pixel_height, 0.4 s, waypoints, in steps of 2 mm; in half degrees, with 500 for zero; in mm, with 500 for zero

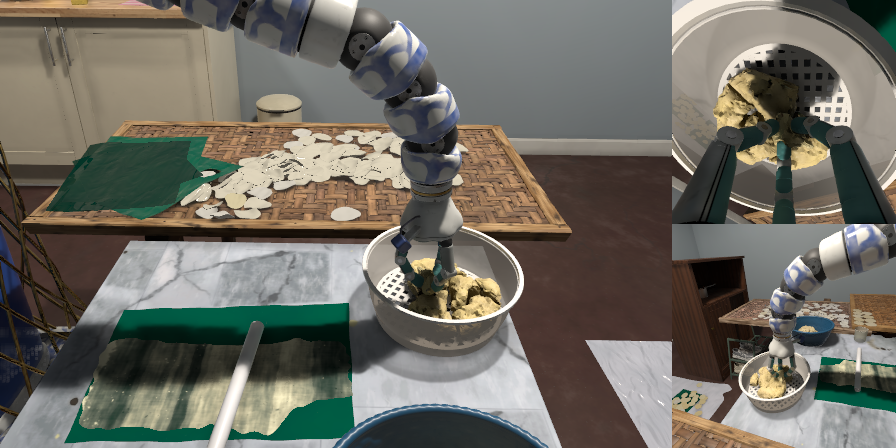R 155 513 699, 10 100 -1, -40 5 91, 17, tips 0 -14 147, 16 9 147, -15 9 147. Camera 1308, 0 51 86, 100 -1 0

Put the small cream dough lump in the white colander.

R431277397500500500502t500497500i501501500m498501500
